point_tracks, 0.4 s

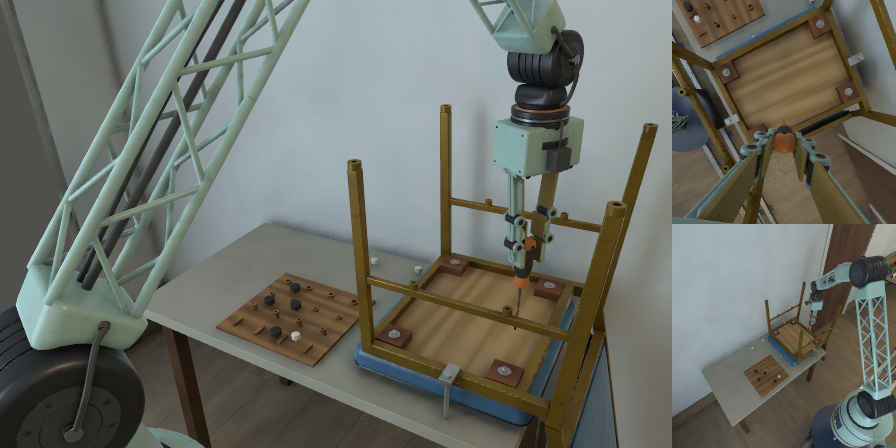R 346 47 988, 7 90 43, 92 -23 33, 32. Base. Camera 803, -6 -89 -44
0: (531.9, 187.5, 0.937)
1: (514.7, 252.7, 0.980)
2: (537.5, 245.8, 0.997)
base: (0.000, 0.000, 0.000)

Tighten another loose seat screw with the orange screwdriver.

0: (523.8, 198.7, 0.903)
1: (516.3, 265.6, 0.943)
2: (519.8, 260.9, 0.958)
